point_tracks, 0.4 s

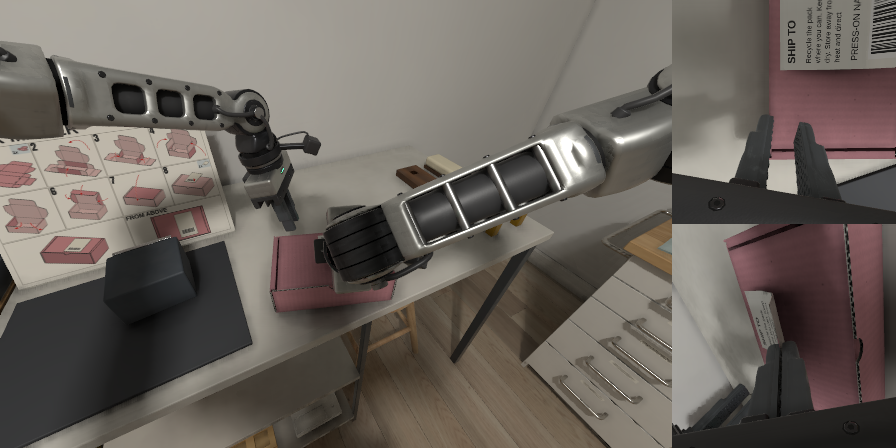R 7 46 458, -9 13 99, 9 99 -12, 0. L -89 -7 522, 24 76 61, -8 64 -76, 19. Base. Head 0 40. Camera 1226, 0 -77 -64
0: (348.8, 247.1, 0.340)
1: (338.6, 243.9, 0.459)
2: (339.7, 255.7, 0.457)
10: (265.3, 164.9, 0.449)
11: (287.6, 225.7, 0.507)
12: (291.9, 213.1, 0.537)
base: (0.000, 0.000, 0.000)
head: (-0.007, 0.695)

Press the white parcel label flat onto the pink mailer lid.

0: (349.3, 268.5, 0.351)
1: (339.2, 257.6, 0.471)
2: (340.3, 269.0, 0.469)
10: (319.9, 183.6, 0.457)
11: (335.7, 241.4, 0.515)
12: (337.2, 228.1, 0.545)
